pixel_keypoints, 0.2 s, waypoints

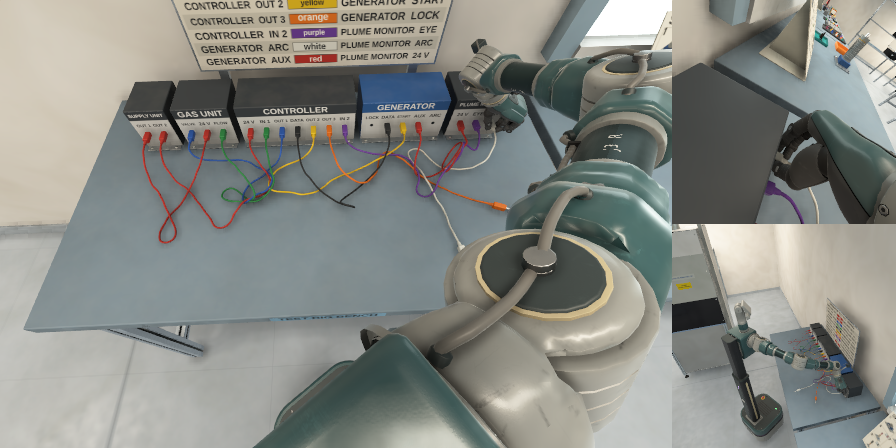R 413 -257 812, 5 35 93, 100 -3 -5, 8, tips 15 35 124, 23 59 125, 6 57 125, -10 42 58, -22 41 52. Base. Head -37 60. Camera 1439, 0 -49 -87

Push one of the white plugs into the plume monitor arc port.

R681298484649351486666350486t500493500i500507500m500510500r500498507l501498507 B500500500 E500500
